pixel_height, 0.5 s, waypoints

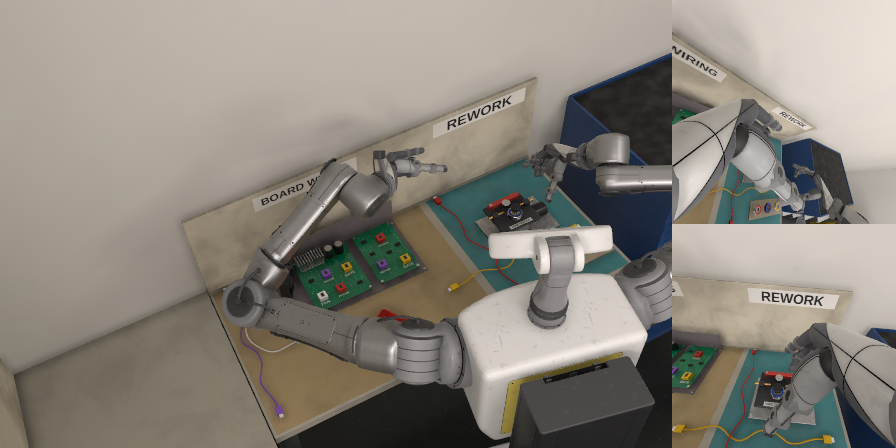R 381 1439 1337, -49 86 -12, -23 0 97, 88, tips 9 -10 133, 21 112 135, 4 77 126, -13 82 129. L 98 1227 1232, 93 16 32, 36 -40 -84, 72, tips 9 10 133, 17 -110 135, 6 -47 80, -10 -43 71. Base. Camera 1690, -7 76 65, 100 10 0

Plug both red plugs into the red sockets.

R536179251500500500485t500500500i496501500m502471454r502461442 L429157462500500500501t500500500i501498500m500499501r500500500 B500500500
